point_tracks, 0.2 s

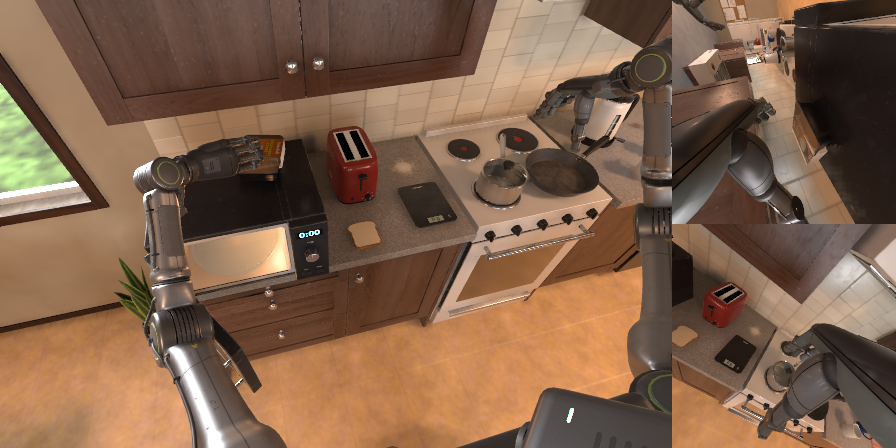R 536 -230 864, 0 64 77, -25 -74 62, 114, tips 18 -13 147, 25 124 148, 5 125 149, -15 125 145, -33 123 122. L -304 -176 977, -19 -36 91, -98 15 -15, 114, tips 18 39 128, 25 -151 129, 5 -151 130, -15 -151 126, -36 -147 102. Camera 1952, 0 -64 -77
0: (582.6, 81.2, 0.772)
1: (574.9, 144.8, 0.822)
2: (539.5, 112.9, 0.905)
3: (0.018, -0.013, 0.147)
4: (0.025, 0.124, 0.148)
5: (0.005, 0.125, 0.149)
6: (-0.015, 0.125, 0.145)
7: (-0.033, 0.123, 0.122)
10: (219.3, 168.3, 0.867)
11: (198.7, 161.8, 0.967)
12: (248.8, 156.0, 0.987)
13: (0.018, 0.039, 0.128)
14: (0.025, -0.151, 0.129)
15: (0.005, -0.151, 0.130)
16: (-0.015, -0.151, 0.126)
17: (-0.036, -0.147, 0.102)

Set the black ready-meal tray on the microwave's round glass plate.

0: (582.8, 81.2, 0.772)
1: (575.0, 144.9, 0.822)
2: (539.5, 112.9, 0.905)
10: (239.6, 170.6, 0.905)
11: (222.7, 163.5, 1.013)
12: (270.3, 161.9, 1.023)
13: (0.017, 0.039, 0.128)
15: (0.005, -0.152, 0.129)
17: (-0.036, -0.147, 0.101)
